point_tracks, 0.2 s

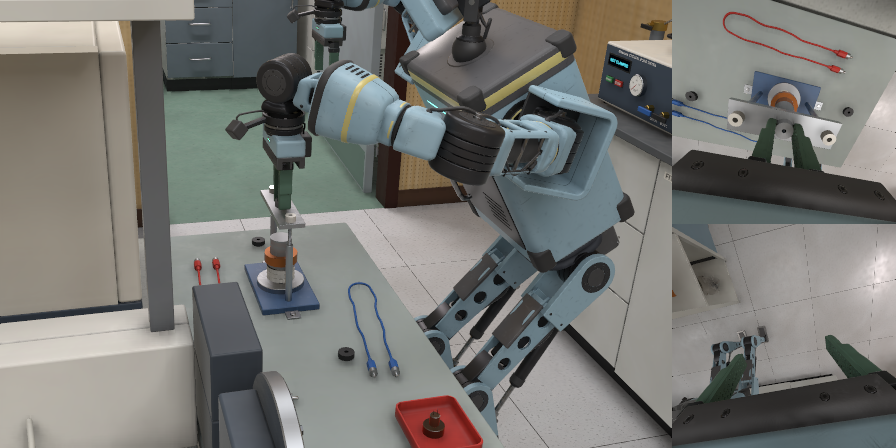R -26 -382 2037, -4 91 41, -30 -41 86, 110. L -91 -43 1385, -4 91 41, -28 -41 87, 23. Base. Camera 716, 4 -91 -42
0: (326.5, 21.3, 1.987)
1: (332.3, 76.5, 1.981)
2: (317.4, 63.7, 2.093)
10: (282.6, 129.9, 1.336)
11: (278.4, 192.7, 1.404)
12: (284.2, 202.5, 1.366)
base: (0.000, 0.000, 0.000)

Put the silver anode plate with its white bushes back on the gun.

10: (282.5, 132.9, 1.338)
11: (279.0, 196.6, 1.402)
12: (283.5, 204.1, 1.373)
